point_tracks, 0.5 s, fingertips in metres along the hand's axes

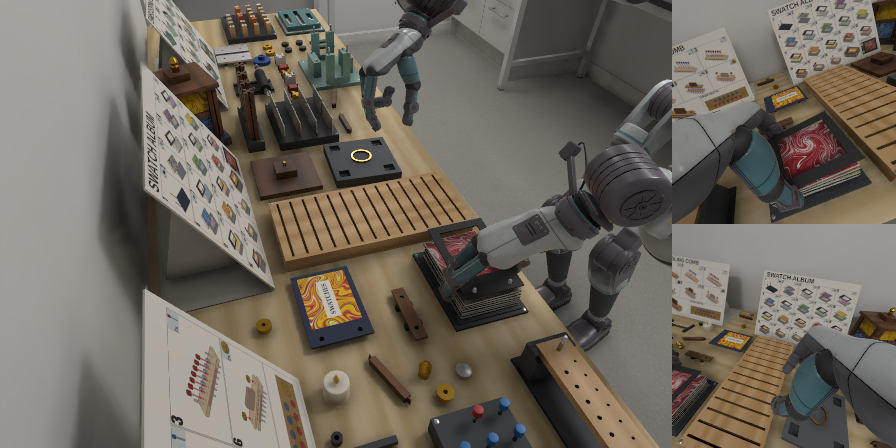R 110 -208 935, 12 94 31, -96 19 -20, 27, tips 21 25 153, 22 91 155, 9 54 93. L 245 82 779, -6 56 83, 95 -22 22, 104, tips 21 1 153, 30 -118 155, 6 -129 154. Base. Camera 650, -1 -74 -67
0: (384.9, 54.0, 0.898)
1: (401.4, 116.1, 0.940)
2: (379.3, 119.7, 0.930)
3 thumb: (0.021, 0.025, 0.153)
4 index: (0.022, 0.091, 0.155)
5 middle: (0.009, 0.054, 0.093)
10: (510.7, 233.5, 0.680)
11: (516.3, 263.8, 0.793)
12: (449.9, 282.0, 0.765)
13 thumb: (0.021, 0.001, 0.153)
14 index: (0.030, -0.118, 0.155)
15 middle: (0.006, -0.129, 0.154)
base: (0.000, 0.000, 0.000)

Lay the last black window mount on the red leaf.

0: (384.9, 54.0, 0.898)
1: (401.5, 116.2, 0.940)
2: (379.2, 119.7, 0.930)
4 index: (0.022, 0.090, 0.155)
5 middle: (0.009, 0.054, 0.092)
10: (510.7, 233.5, 0.679)
11: (517.0, 263.6, 0.793)
12: (449.2, 282.2, 0.765)
13 thumb: (0.021, 0.002, 0.153)
14 index: (0.030, -0.119, 0.155)
15 middle: (0.006, -0.130, 0.154)
